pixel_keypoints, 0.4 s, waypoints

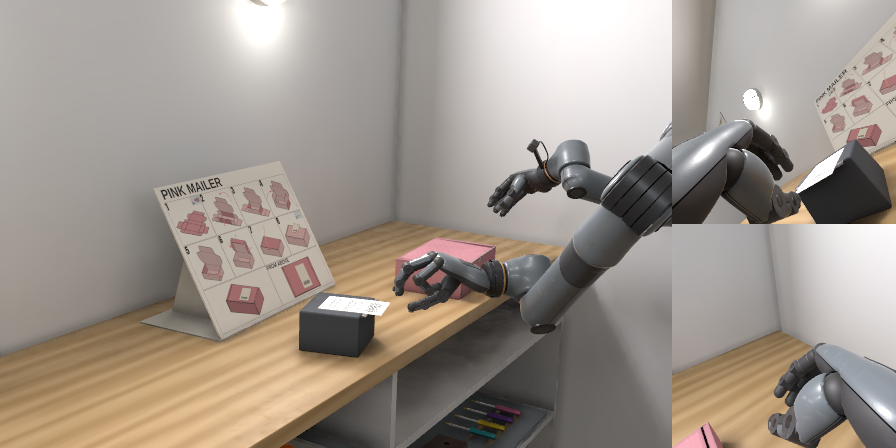R 388 -44 2087, -69 71 14, -4 -23 97, 18, tips 17 29 124, 25 64 125, 6 64 124, -14 64 121. L 126 126 1513, -80 60 4, 59 77 24, 24, tips 16 -27 123, 25 -67 125, 6 -67 125, -13 -40 67. Base. Camera 1406, 2 -98 -22

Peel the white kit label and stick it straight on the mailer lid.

R694418501660474502657470499t500500500i500500500r500500500 L607569513556638512542605511t500500500i500500500m500501499r500500500 B500500500
